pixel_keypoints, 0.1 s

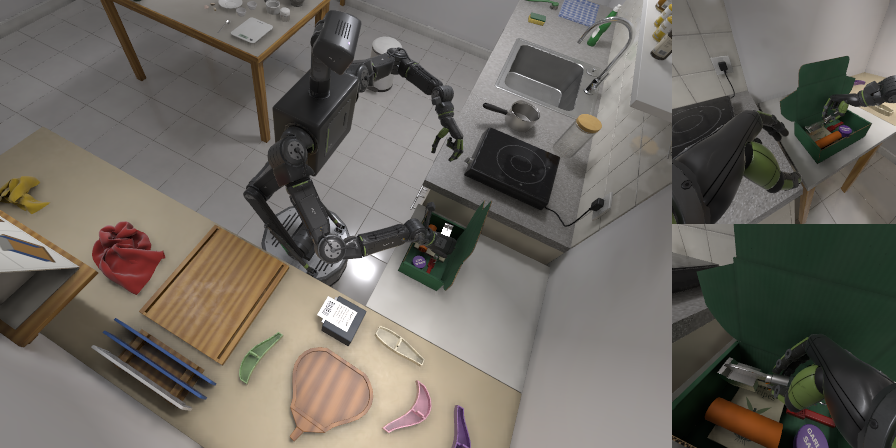R 412 75 1321, 26 15 96, 88 36 -29, 11, tips 15 26 124, 25 53 126, 7 51 126, -10 43 56, -21 42 51. L 415 -272 1350, -33 85 41, -79 -49 38, 59, tips 15 -10 125, 24 -84 126, 7 -84 125, -10 -40 66, -22 -39 59. Base. Camera 1240, 9 -50 -86

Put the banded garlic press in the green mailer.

R604530521601531518606534520t507539483i494482491m497479486r500500500l500500500 L619350500595387502615402498t500500500i500500500m500500500r500500500l500500500 B500500500
